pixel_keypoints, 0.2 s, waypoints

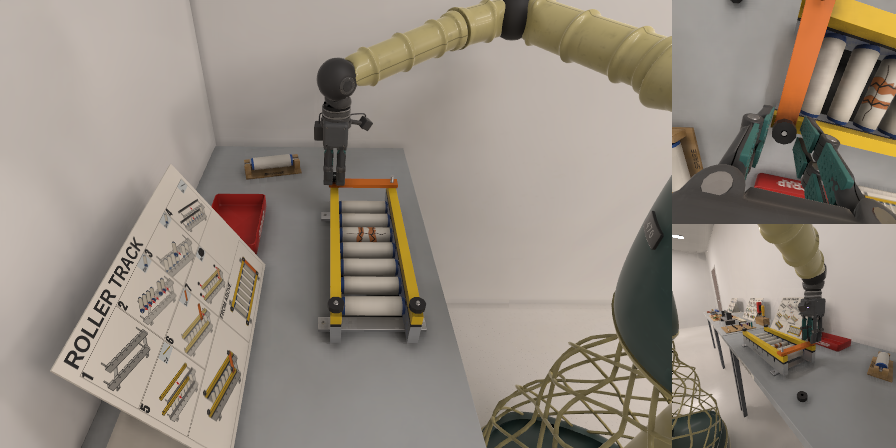R -3 -126 1018, -3 78 63, -2 63 -78, 37. Base. Camera 665, 2 -77 -63

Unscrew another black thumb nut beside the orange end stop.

R499357499503415498492432502 B500500500
